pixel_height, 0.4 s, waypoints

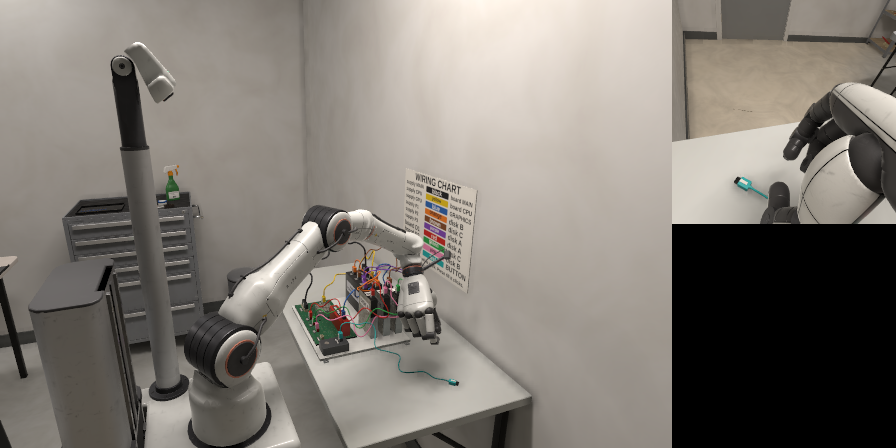R 296 685 1079, 36 93 -12, -30 -1 -95, 16, tips 24 40 155, 24 93 157, 9 62 105, -14 57 94, -30 55 85. Base. Camera 814, 0 29 96, 100 1 0

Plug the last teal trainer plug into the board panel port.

R449365043496517488499t500501500i500500500m500500499r500500500l500500500 B500500500
